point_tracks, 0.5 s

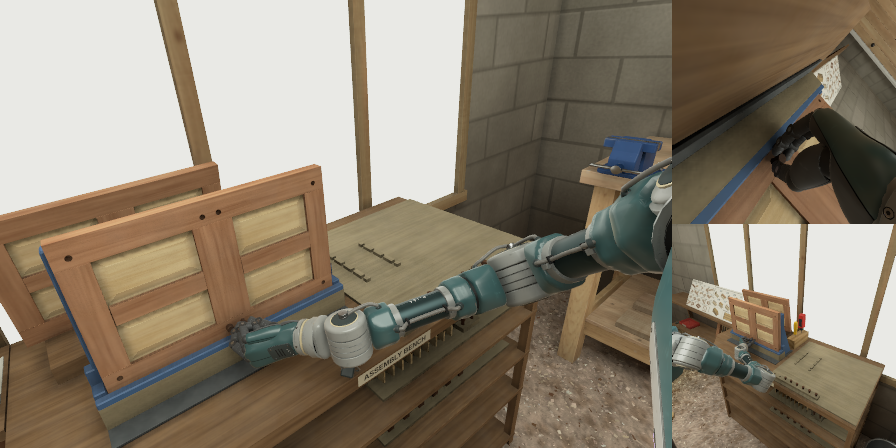R -169 195 743, -60 -30 74, -74 57 -37, 5, tips 15 36 124, 24 55 125, 6 57 125, -10 43 56, -22 42 51. Base. Camera 567, -8 -90 -43
0: (277.6, 360.5, 0.654)
1: (252.1, 321.0, 0.747)
2: (241.5, 329.6, 0.738)
3: (0.015, 0.036, 0.124)
4: (0.024, 0.055, 0.125)
5: (0.006, 0.057, 0.125)
6: (-0.010, 0.043, 0.056)
7: (-0.022, 0.042, 0.051)
base: (0.000, 0.000, 0.000)

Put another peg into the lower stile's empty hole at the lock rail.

0: (276.5, 358.7, 0.657)
1: (250.3, 320.3, 0.749)
2: (241.7, 327.2, 0.742)
3: (0.017, 0.054, 0.117)
4: (0.022, 0.047, 0.122)
5: (0.005, 0.048, 0.121)
7: (-0.021, 0.041, 0.051)
